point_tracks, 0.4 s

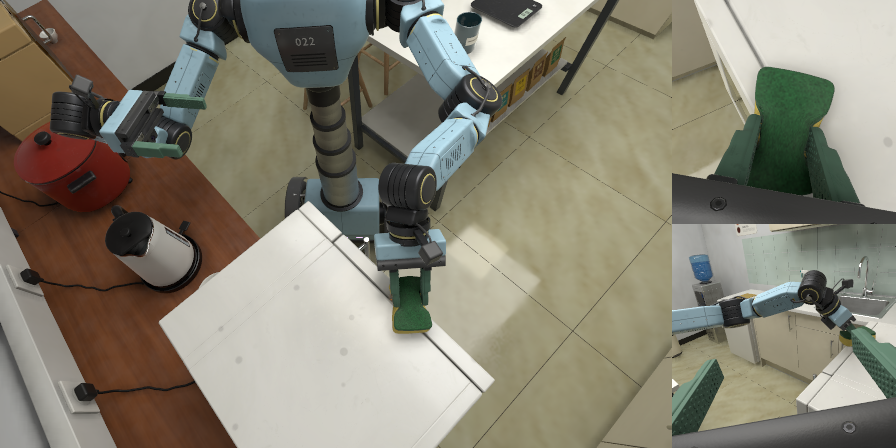R -258 -169 633, 99 10 -9, -14 82 -55, 110. L 132 131 653, 10 91 39, -99 8 6, 39. Camera 969, -11 -45 -89
0: (120.4, 119.4, 0.644)
1: (198.5, 100.6, 0.669)
2: (171.1, 151.7, 0.597)
10: (407.7, 236.2, 0.605)
11: (392.6, 298.0, 0.655)
12: (425.8, 295.8, 0.651)

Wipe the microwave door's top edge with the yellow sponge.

0: (120.5, 120.1, 0.644)
1: (198.6, 101.2, 0.668)
2: (171.2, 152.5, 0.597)
10: (408.6, 236.9, 0.608)
11: (394.5, 298.4, 0.657)
12: (426.1, 296.1, 0.653)
